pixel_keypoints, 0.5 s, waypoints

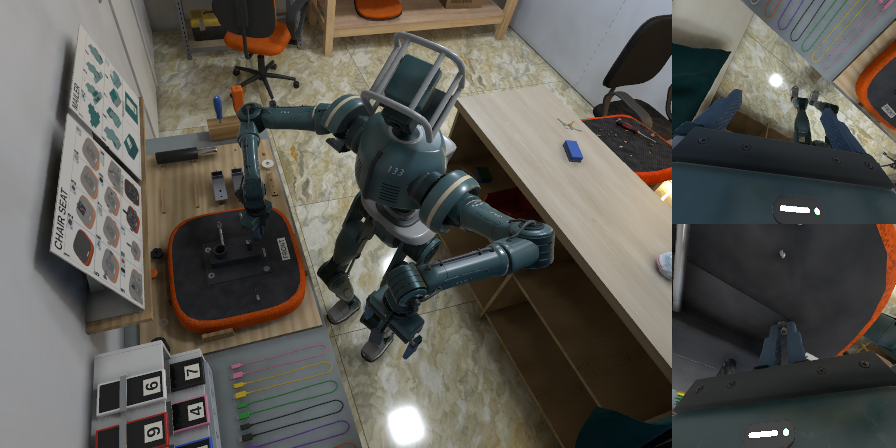R -259 33 1450, -6 64 77, 47 -66 59, 10. L 115 242 959, -7 62 78, -66 -62 43, 110. Base. Camera 1277, 7 -62 -78

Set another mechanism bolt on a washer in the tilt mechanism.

R420478500419519498426508502 L560623500 B500500500
